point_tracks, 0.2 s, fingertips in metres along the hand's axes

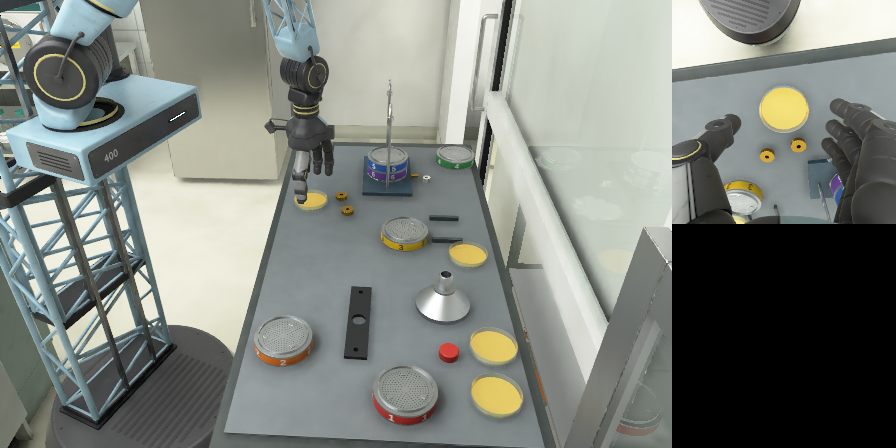R -65 -109 1412, 2 82 57, 25 -55 80, 115, tips 0 -70 176, 30 67 178, 0 68 178, -30 68 178. Base. Camera 787, -1 -82 -57
0: (306.5, 135.1, 1.344)
1: (300.8, 193.0, 1.358)
2: (316.1, 166.3, 1.465)
3 thumb: (0.000, -0.070, 0.176)
4 index: (0.030, 0.067, 0.178)
5 middle: (0.000, 0.068, 0.178)
6 ring: (-0.030, 0.068, 0.178)
base: (0.000, 0.000, 0.000)

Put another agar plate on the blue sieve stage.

0: (306.9, 141.2, 1.353)
1: (301.6, 197.8, 1.370)
2: (316.0, 172.4, 1.472)
3 thumb: (0.000, -0.065, 0.176)
4 index: (0.030, 0.062, 0.178)
5 middle: (0.000, 0.063, 0.178)
6 ring: (-0.030, 0.063, 0.178)
